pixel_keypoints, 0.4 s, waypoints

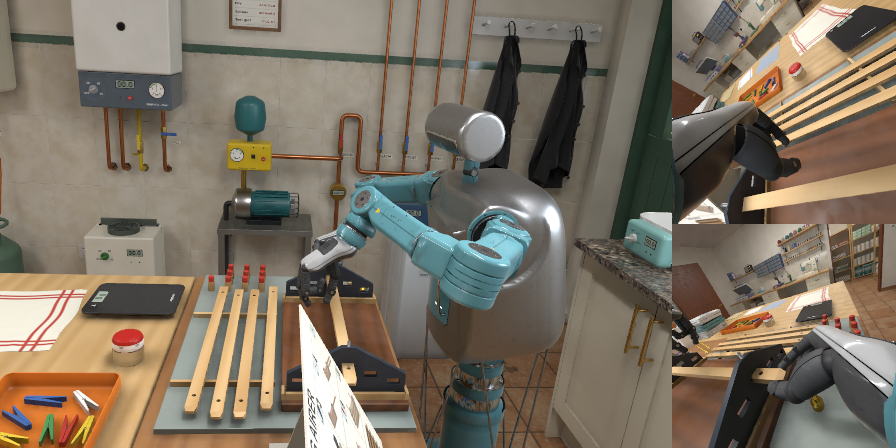R -19 113 1445, 5 73 -69, -99 -3 -10, 11, tips 15 28 124, 15 65 125, 7 45 66. L -38 156 1145, -5 95 31, 91 -8 40, 14, tips 15 -27 124, 16 -67 125, 7 -44 75. Base. Camera 1516, 6 -95 -31

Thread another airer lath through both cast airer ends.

R485495502494545502479545502t500499500i500502500m500500502 L443554482452634483433637484t500500500i500501500m500500499 B500500500
